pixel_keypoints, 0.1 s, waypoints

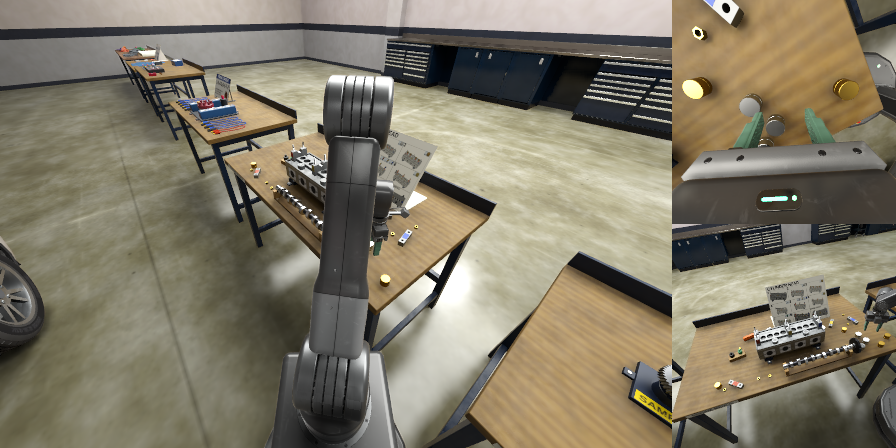R 135 77 863, 0 76 65, 14 65 -75, 59. Base. Camera 703, 0 -75 -66

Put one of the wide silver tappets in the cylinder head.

R529491513522518510531540515
